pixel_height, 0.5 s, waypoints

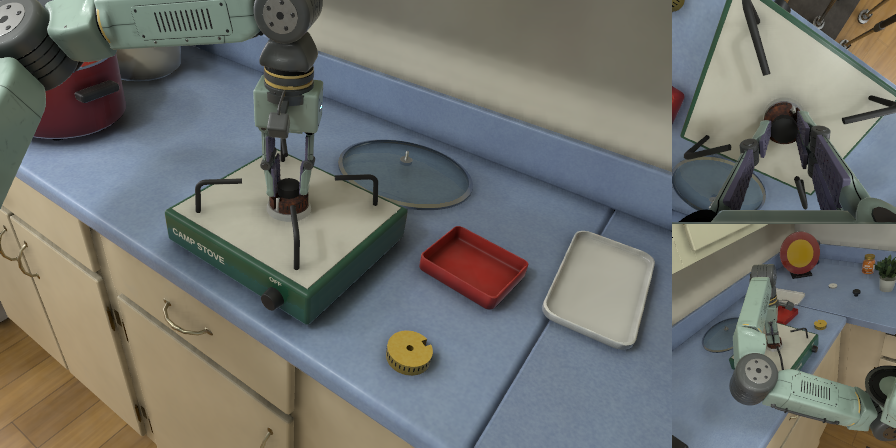R -43 454 674, 0 100 0, -99 0 11, 32. Base. Camera 575, 4 62 78, 100 -6 0

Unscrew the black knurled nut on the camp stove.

R287178121500375500469 B500500500
